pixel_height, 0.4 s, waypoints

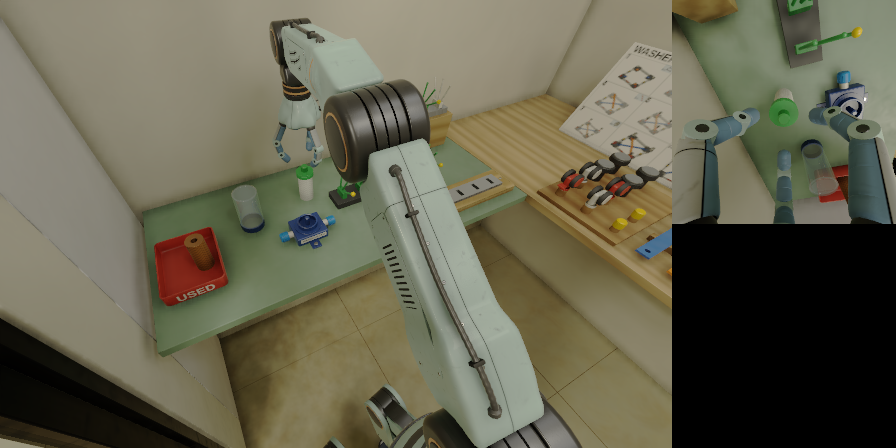R -81 444 650, 0 100 -1, -30 -1 -95, 64, tips 0 -40 147, 35 20 146, -34 20 147. Camera 583, 0 73 68, 100 0 0

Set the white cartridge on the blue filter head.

R303164108500500500499t500500500i501500500m499500499
